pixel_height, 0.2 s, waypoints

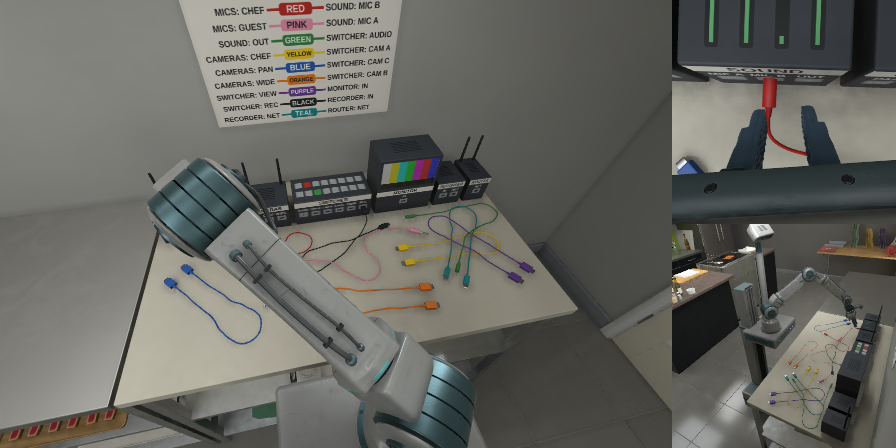R -337 646 581, -13 90 42, 95 -1 31, 29. Base. Camera 737, 0 74 67, 100 0 0

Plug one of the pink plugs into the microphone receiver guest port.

R229224105499477499500
